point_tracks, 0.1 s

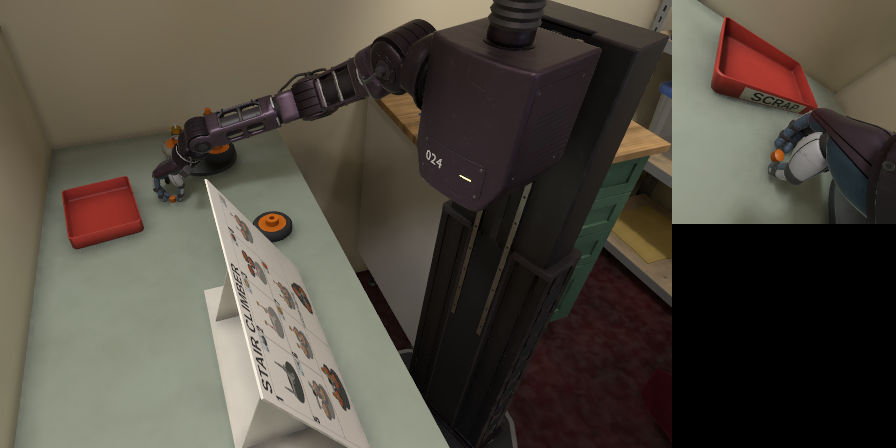R -397 -66 1189, -2 76 65, -98 -14 13, 20, tips 12 22 104, 20 55 106, 5 55 105, -8 35 48, -18 35 43. Base. Camera 746, 2 -76 -65
0: (160.6, 153.5, 1.111)
1: (178.7, 196.9, 1.186)
2: (163.1, 194.7, 1.191)
3: (0.012, 0.022, 0.104)
4: (0.020, 0.055, 0.106)
5: (0.005, 0.055, 0.105)
6: (-0.008, 0.035, 0.048)
7: (-0.018, 0.035, 0.043)
base: (0.000, 0.000, 0.000)

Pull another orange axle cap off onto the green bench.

0: (159.3, 146.6, 1.101)
1: (178.8, 191.1, 1.175)
2: (160.7, 188.4, 1.182)
3: (0.013, 0.021, 0.104)
4: (0.020, 0.059, 0.105)
5: (0.005, 0.058, 0.105)
6: (-0.008, 0.033, 0.051)
7: (-0.018, 0.033, 0.047)
